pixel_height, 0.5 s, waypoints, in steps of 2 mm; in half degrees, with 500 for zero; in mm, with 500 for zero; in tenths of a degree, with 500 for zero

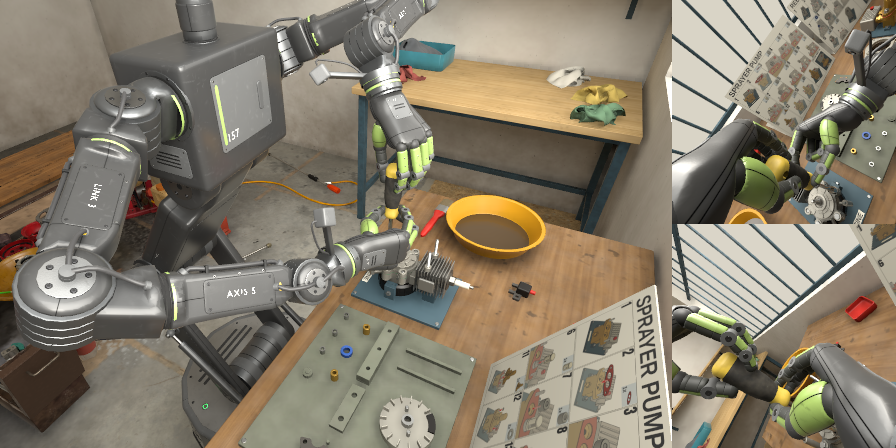R 89 439 619, 21 3 98, 97 8 -21, 16, tips 15 31 123, 22 62 126, 5 62 125, -10 43 56, -22 42 51. L 88 375 625, 0 100 1, -50 -1 87, 20, tips 20 -32 124, 21 -68 125, 3 -66 125, -13 -62 122, -28 -64 109. Base. Camera 1476, -1 60 80, 100 2 0

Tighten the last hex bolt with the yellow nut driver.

R390211518501518500485t504537483i497477490m500478488r500499500l500500500 L391178551499519500486t494463482i500524491m501513495r500499500l500500500 B500500500
